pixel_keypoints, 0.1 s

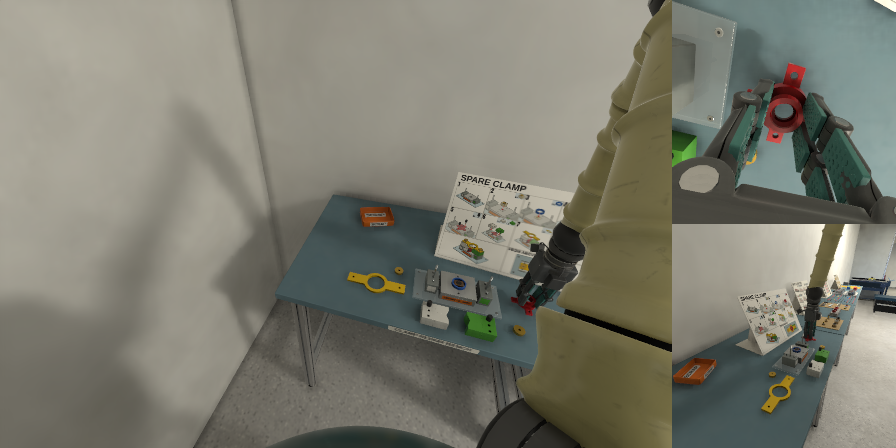R 552 207 761, 0 77 63, 95 20 -24, 30. Base. Camera 699, 0 -78 -63

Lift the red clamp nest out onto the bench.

R709573517681610515697616517 B500500500
